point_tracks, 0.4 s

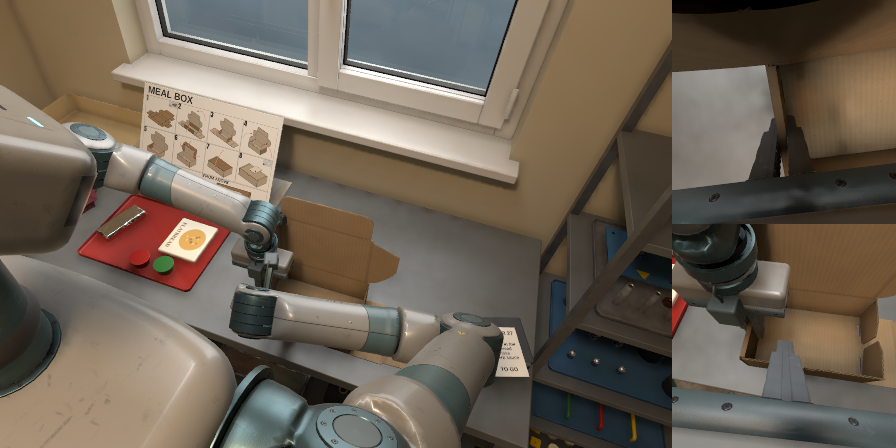R -115 165 988, 6 9 99, 95 29 -8, 0. L -168 171 1112, -5 67 74, 95 26 -17, 9. Base. Camera 968, 5 -68 -73
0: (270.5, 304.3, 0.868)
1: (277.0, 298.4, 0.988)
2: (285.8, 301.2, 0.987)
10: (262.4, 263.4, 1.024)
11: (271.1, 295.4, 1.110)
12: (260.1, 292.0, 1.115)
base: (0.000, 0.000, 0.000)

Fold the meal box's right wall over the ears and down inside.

0: (340.4, 292.4, 0.876)
1: (336.4, 305.7, 0.987)
2: (345.3, 308.5, 0.985)
10: (263.1, 266.5, 1.033)
11: (271.0, 297.9, 1.119)
12: (261.6, 295.1, 1.123)
